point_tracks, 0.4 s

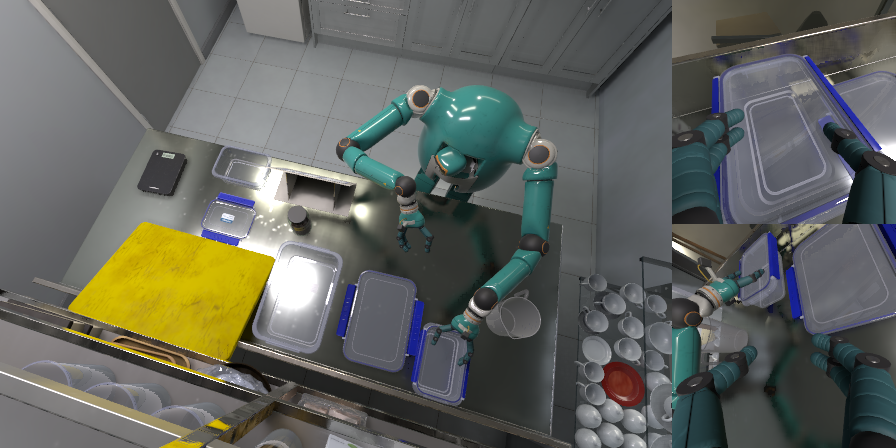R 289 85 1211, 26 89 39, -77 -5 64, 59, tips 0 -39 145, 12 38 147, -12 38 147. L 392 444 1185, -42 85 33, -80 -51 31, 88, tips 0 53 145, 12 -51 147, -12 -53 147. Base. Camera 2246, -4 -35 -93
0: (410.2, 216.7, 1.165)
1: (426.4, 247.8, 1.186)
2: (406.0, 245.7, 1.236)
3: (0.000, -0.039, 0.145)
4: (0.012, 0.038, 0.147)
5: (-0.012, 0.038, 0.147)
10: (465.7, 324.1, 1.146)
11: (433.3, 340.2, 1.202)
12: (461.2, 359.8, 1.168)
13: (0.000, 0.053, 0.145)
14: (0.012, -0.051, 0.147)
15: (-0.012, -0.053, 0.147)
base: (0.000, 0.000, 0.000)

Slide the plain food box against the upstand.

0: (410.1, 217.4, 1.165)
1: (426.3, 248.5, 1.186)
2: (405.8, 246.2, 1.237)
3: (0.000, -0.038, 0.145)
5: (-0.012, 0.037, 0.147)
10: (464.0, 330.2, 1.150)
11: (432.5, 346.2, 1.208)
12: (459.4, 365.0, 1.175)
13: (0.000, 0.050, 0.146)
15: (-0.012, -0.050, 0.147)
